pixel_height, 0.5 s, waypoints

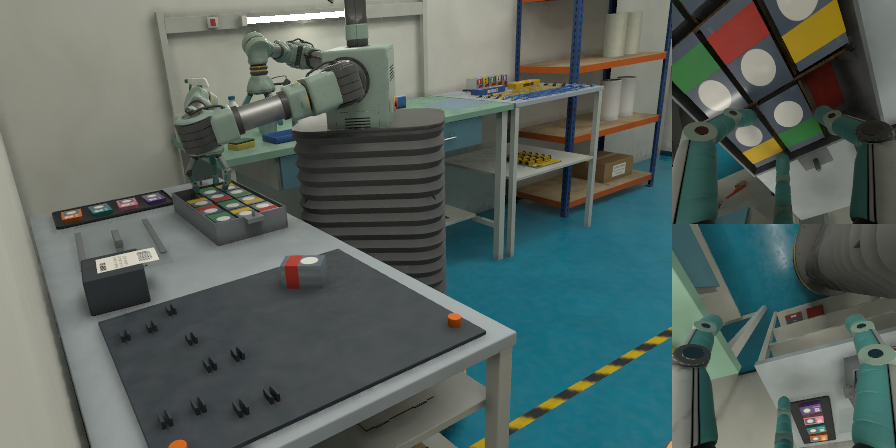R -265 279 1861, 0 100 -1, -26 -1 -97, 142, tips 0 -82 147, 71 41 147, -71 41 147. L -396 409 1547, -1 100 -1, -85 -2 -53, 73, tips 0 47 147, 36 -23 146, -36 -23 146. Base. Camera 478, -3 34 94, 100 8 0

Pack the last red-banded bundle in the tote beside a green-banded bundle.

R264119199500499500500 L209179089500500500504t500499500i503499500m498499500 B500500500
